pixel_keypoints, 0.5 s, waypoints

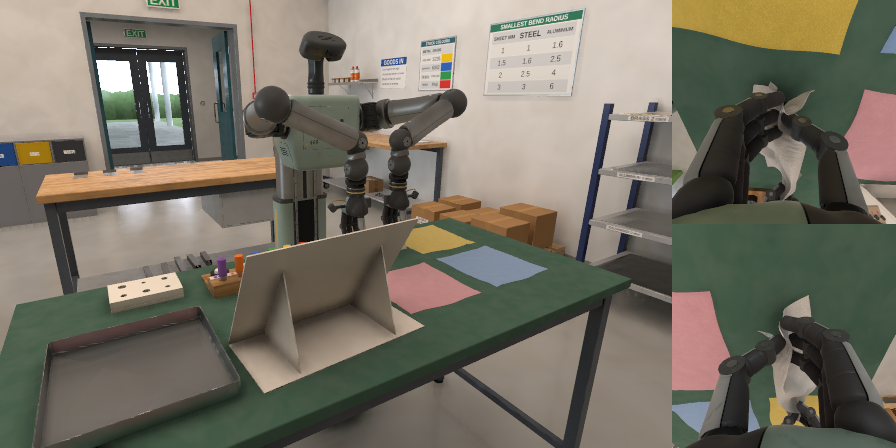R 62 48 1360, 0 95 32, -51 -27 81, 1, tips 0 -7 143, 23 5 145, 0 12 147, -23 7 145. L 210 21 1459, -1 95 32, 50 28 -82, 0, tips 0 6 143, 23 -9 145, 0 -12 146, -23 -7 145. Base. Camera 537, 0 -95 -30

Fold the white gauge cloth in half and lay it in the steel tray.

R516448485517502488515501483t500505498i500500500m500493498r500499500 L560439483560492483556489484t500495498i500502499m500505498r500500499 B500500500
